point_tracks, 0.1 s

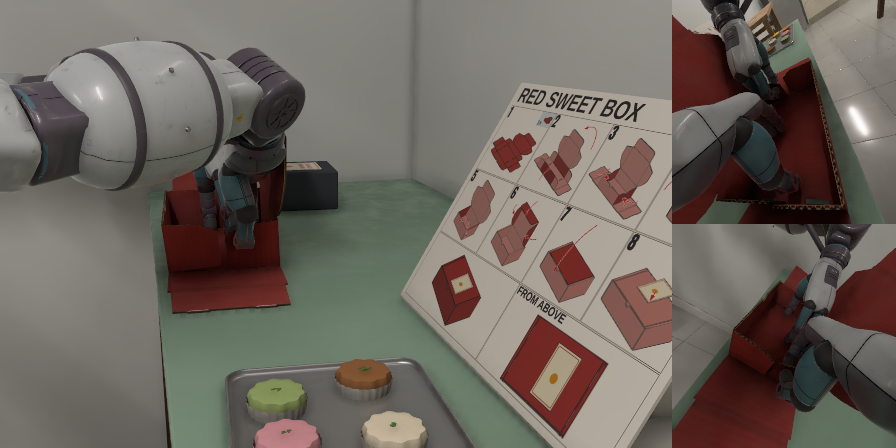R -131 32 1010, 1 97 26, -19 -25 95, 0, tips 24 46 132, 28 64 135, 9 56 79. L -181 8 1148, 0 97 25, -52 -21 83, 84, tips 21 -5 153, 30 -109 154, 6 -109 154. Base. Camera 318, 0 -97 -25
0: (237.9, 161.4, 0.979)
1: (242.1, 247.7, 1.001)
2: (241.1, 243.7, 1.020)
3: (0.024, 0.046, 0.132)
4: (0.028, 0.064, 0.135)
5: (0.009, 0.056, 0.079)
10: (218.5, 153.3, 1.118)
11: (209.6, 221.0, 1.191)
12: (235.0, 235.0, 1.105)
13: (0.021, -0.005, 0.153)
14: (0.030, -0.109, 0.154)
15: (0.006, -0.109, 0.154)
base: (0.000, 0.000, 0.000)

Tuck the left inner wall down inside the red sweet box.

0: (238.6, 170.2, 0.983)
1: (241.8, 256.2, 1.003)
2: (240.7, 252.1, 1.022)
3: (0.025, 0.055, 0.129)
4: (0.030, 0.055, 0.129)
10: (219.1, 163.1, 1.124)
11: (209.3, 229.6, 1.197)
12: (234.3, 244.7, 1.112)
13: (0.022, -0.006, 0.153)
15: (0.006, -0.110, 0.155)
